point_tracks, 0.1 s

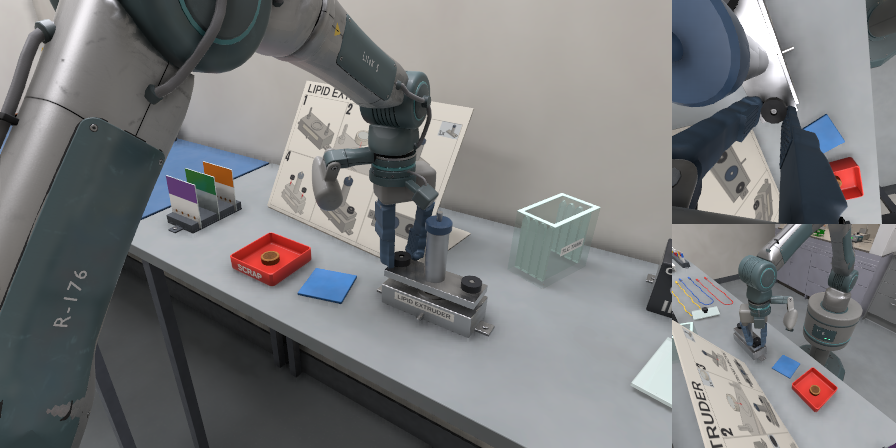R 88 52 734, 4 88 47, -97 15 -21, 28. Camera 473, -4 -88 -47
0: (391.9, 185.8, 0.678)
1: (404.5, 252.9, 0.739)
2: (375.9, 257.9, 0.729)

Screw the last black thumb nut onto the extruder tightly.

0: (392.5, 184.8, 0.682)
1: (403.4, 253.8, 0.737)
2: (379.1, 253.6, 0.741)
